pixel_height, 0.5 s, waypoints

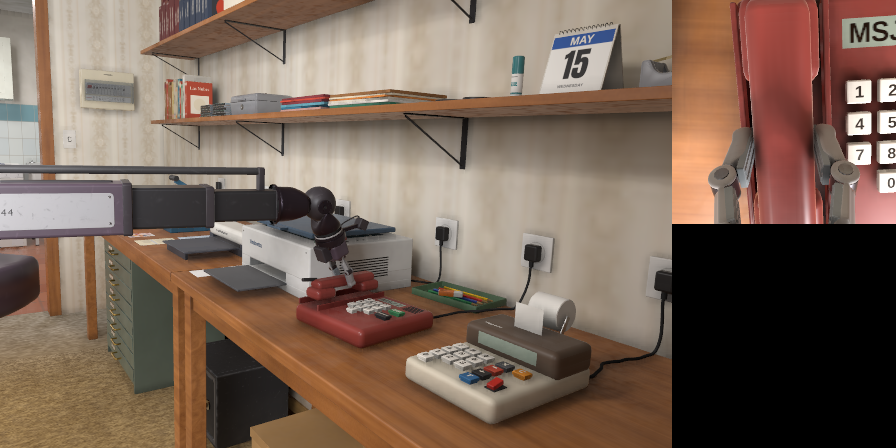R 28 305 1189, 31 92 25, 63 0 -77, 35. Camera 392, 0 15 99, 100 -3 0

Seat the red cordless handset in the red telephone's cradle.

R343283076500500500490
